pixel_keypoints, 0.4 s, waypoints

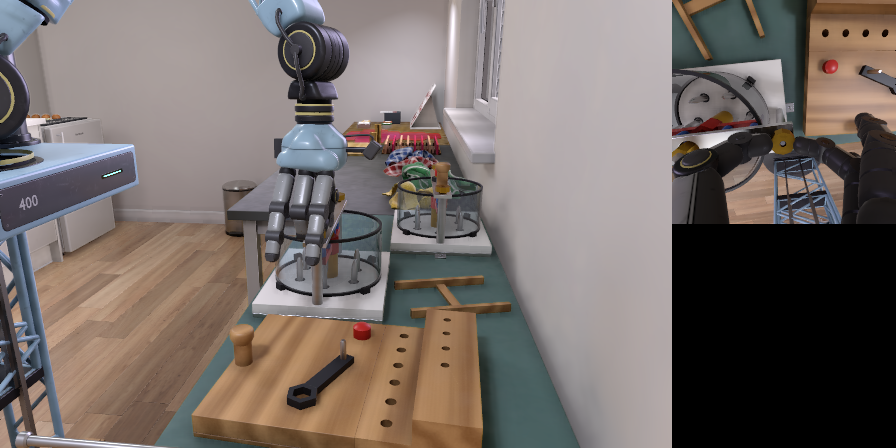R -33 18 844, 0 97 22, -29 21 -93, 24, tips 0 -26 158, 30 100 174, 0 21 159, -30 100 174. Camera 406, -1 -96 -29

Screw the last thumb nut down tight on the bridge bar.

R479406497485513500474523495t500499500i500500500m500501500r500500500
